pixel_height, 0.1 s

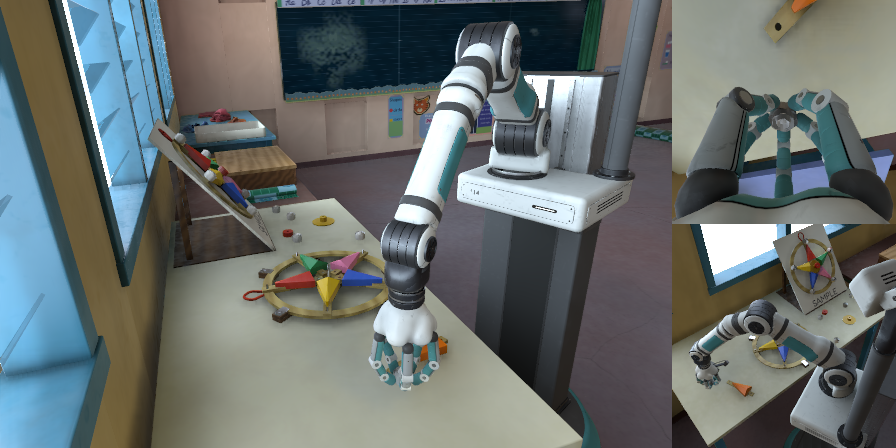R 94 541 625, -2 100 -1, 55 0 -84, 26, tips 0 -22 146, 20 -6 146, 12 17 146, -12 17 146, -21 -7 146. Base. Camera 610, -2 37 93, 100 5 0

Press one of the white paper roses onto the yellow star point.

R390347100489499509484t500513493i484505490m489485490r512485490l518506490 B500500500
